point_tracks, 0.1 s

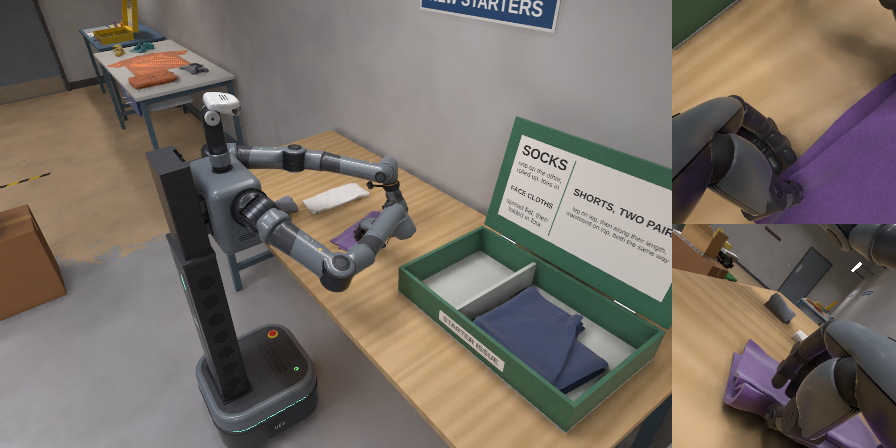R 99 63 1752, -24 60 76, -67 -68 32, 16, tips 17 30 123, 25 63 124, 6 63 124, -14 64 121. L 211 -15 1856, -21 62 75, -68 -65 34, 18, tips 17 -30 124, 25 -64 125, 6 -64 125, -14 -65 121. Base. Camera 1076, -6 -83 -56
0: (371.2, 220.5, 1.660)
1: (364.8, 243.1, 1.746)
2: (358.2, 236.5, 1.758)
3: (0.017, 0.030, 0.123)
4: (0.025, 0.063, 0.124)
5: (0.006, 0.063, 0.124)
6: (-0.014, 0.064, 0.121)
10: (397.9, 199.1, 1.766)
11: (384.9, 216.1, 1.862)
12: (391.9, 222.3, 1.849)
13: (0.017, -0.030, 0.124)
14: (0.025, -0.064, 0.125)
15: (0.006, -0.064, 0.125)
16: (-0.014, -0.065, 0.121)
base: (0.000, 0.000, 0.000)

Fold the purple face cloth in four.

0: (371.9, 219.6, 1.657)
1: (366.6, 243.8, 1.740)
2: (357.7, 234.9, 1.756)
3: (0.017, 0.022, 0.123)
4: (0.026, 0.071, 0.124)
5: (0.006, 0.071, 0.124)
6: (-0.015, 0.071, 0.121)
10: (396.7, 197.0, 1.766)
11: (384.4, 215.1, 1.862)
12: (393.4, 222.3, 1.843)
13: (0.017, -0.023, 0.124)
14: (0.026, -0.070, 0.125)
15: (0.006, -0.070, 0.125)
16: (-0.015, -0.071, 0.121)
